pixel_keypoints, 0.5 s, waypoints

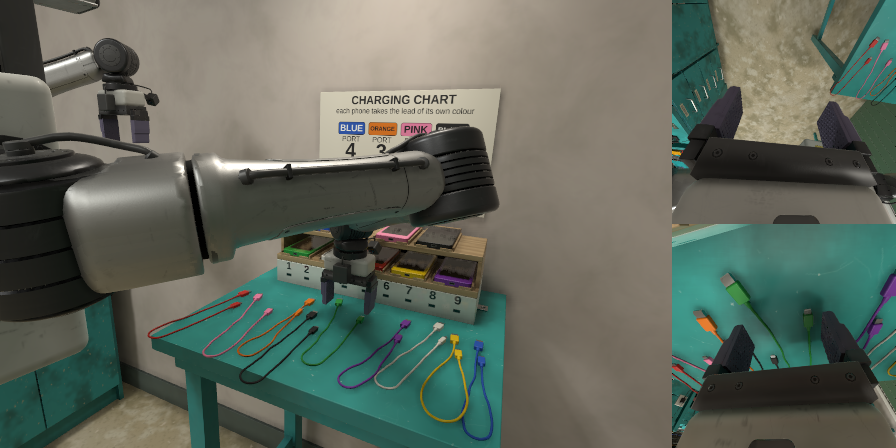R 26 163 773, -3 97 24, 90 13 -41, 84. L -501 -207 868, -3 97 25, 90 13 -41, 94. Base. Camera 383, 3 -97 -24

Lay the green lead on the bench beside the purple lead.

R513550509 L285289500 B500500500
